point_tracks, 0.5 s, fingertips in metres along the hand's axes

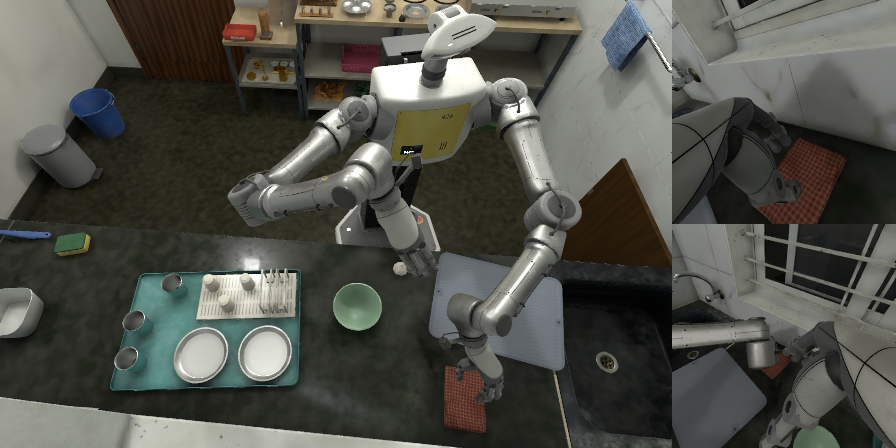R 192 44 813, 46 31 83, 21 87 -44, 104, tips 9 -10 133, 25 112 135, 7 113 135, -11 113 131. L 353 427 952, -14 73 66, -70 -55 45, 47, tips 13 -19 134, 25 -83 135, 6 -83 135, -11 -83 131. Base. Camera 1137, -1 -52 -86
0: (404.9, 226.0, 0.713)
1: (412.3, 218.6, 0.840)
2: (429.6, 267.9, 0.786)
3 thumb: (0.009, -0.010, 0.133)
4 index: (0.025, 0.112, 0.135)
5 middle: (0.007, 0.113, 0.135)
6 ring: (-0.011, 0.113, 0.131)
10: (488.5, 363.7, 0.872)
11: (458.2, 376.0, 0.967)
12: (480.5, 395.2, 0.937)
13 thumb: (0.013, -0.019, 0.134)
14 index: (0.025, -0.083, 0.135)
15 middle: (0.006, -0.083, 0.135)
16 ring: (-0.011, -0.083, 0.131)
base: (0.000, 0.000, 0.000)

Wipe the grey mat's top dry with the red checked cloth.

0: (404.8, 226.2, 0.713)
1: (412.2, 218.7, 0.840)
2: (429.5, 268.1, 0.786)
10: (486.0, 375.5, 0.897)
11: (455.5, 385.1, 0.993)
12: (477.3, 403.9, 0.965)
16 ring: (-0.011, -0.084, 0.131)
